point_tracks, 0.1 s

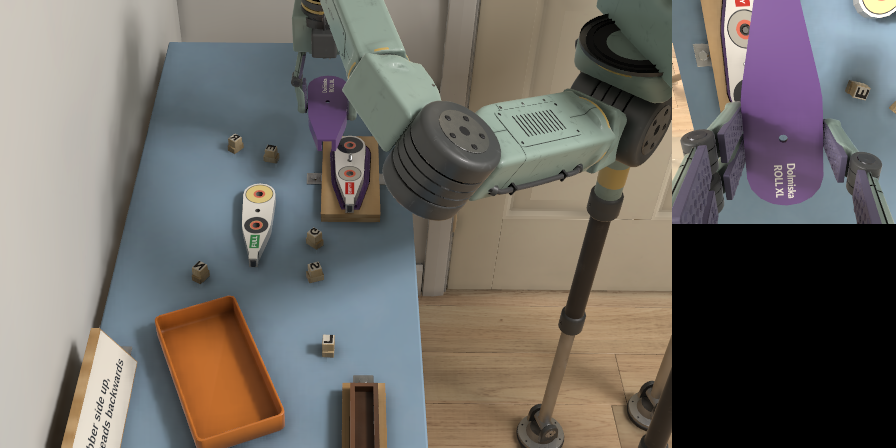R -12 -171 1361, 1 73 69, -100 -3 5, 55. Camera 914, 0 -73 -69
0: (325.2, 24.2, 1.278)
1: (353.6, 100.0, 1.359)
2: (299.2, 98.5, 1.363)

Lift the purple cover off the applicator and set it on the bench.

0: (304.2, 7.0, 1.307)
1: (329.6, 82.1, 1.389)
2: (282.4, 80.5, 1.391)
